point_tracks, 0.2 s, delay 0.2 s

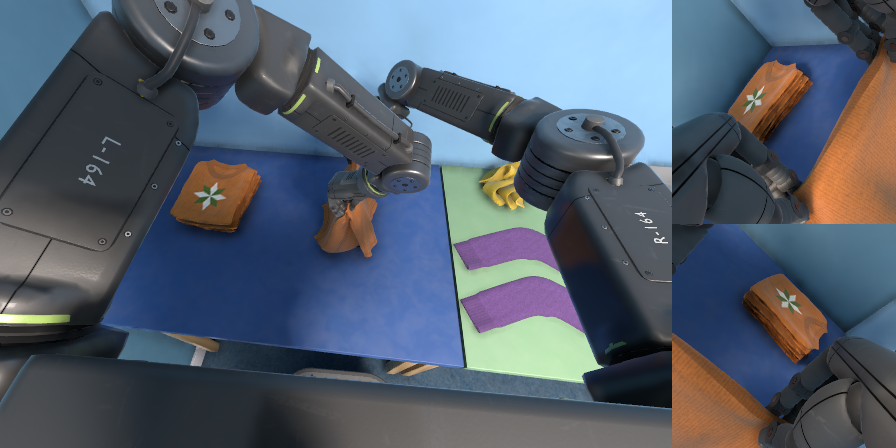R 38 -154 651, 0 54 84, -100 -7 4, 2, tips 13 28 105, 18 43 106, 3 42 106, -11 40 103, -23 40 92. L 23 -41 580, 0 54 84, 88 40 -25, 1, tips 13 -29 105, 19 -42 105, 4 -43 106, -11 -39 103, -23 -40 92. Base. Head 4 57. Camera 1440, 0 -54 -84
0: (354.1, 112.9, 0.551)
1: (355.6, 157.8, 0.651)
2: (346.3, 157.2, 0.652)
3: (0.013, 0.028, 0.105)
4: (0.018, 0.043, 0.106)
5: (0.003, 0.042, 0.106)
6: (-0.011, 0.040, 0.103)
7: (-0.023, 0.040, 0.092)
10: (348.4, 161.8, 0.478)
11: (350.4, 205.2, 0.577)
12: (341.5, 201.4, 0.582)
13: (0.013, -0.029, 0.105)
14: (0.019, -0.042, 0.105)
15: (0.004, -0.043, 0.106)
16: (-0.011, -0.039, 0.103)
17: (-0.023, -0.040, 0.092)
base: (0.000, 0.000, 0.000)
head: (0.078, 1.000)

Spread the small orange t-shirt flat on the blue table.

0: (355.3, 91.4, 0.513)
1: (356.4, 142.5, 0.613)
2: (347.3, 142.1, 0.614)
3: (0.019, 0.068, 0.082)
4: (0.015, 0.019, 0.093)
5: (0.005, 0.029, 0.099)
6: (-0.010, 0.039, 0.102)
10: (349.3, 141.0, 0.440)
11: (351.1, 191.2, 0.539)
12: (341.9, 187.4, 0.544)
13: (0.018, -0.069, 0.081)
14: (0.014, -0.019, 0.093)
15: (0.004, -0.030, 0.099)
16: (-0.010, -0.038, 0.102)
